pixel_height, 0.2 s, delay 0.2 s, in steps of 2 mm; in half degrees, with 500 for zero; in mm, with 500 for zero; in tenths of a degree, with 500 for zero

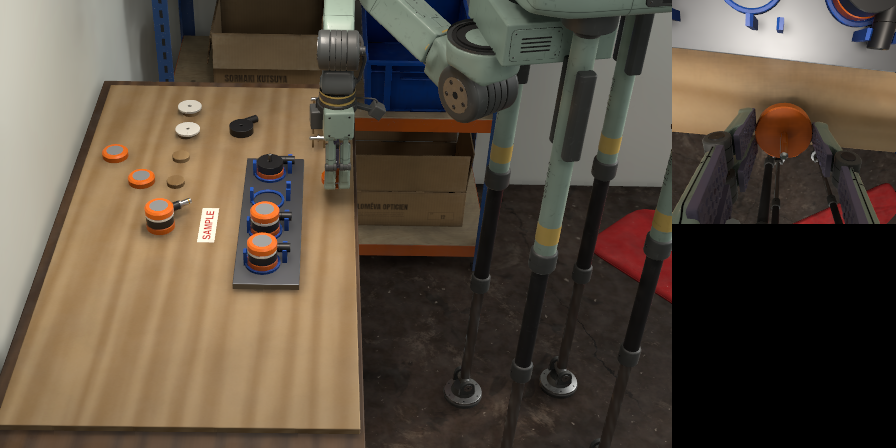R 21 1062 1537, 0 100 0, -10 0 99, 48. Base. Camera 1932, 1 61 79, 100 -2 0

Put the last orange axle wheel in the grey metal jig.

R299157455500500500495 B500500500
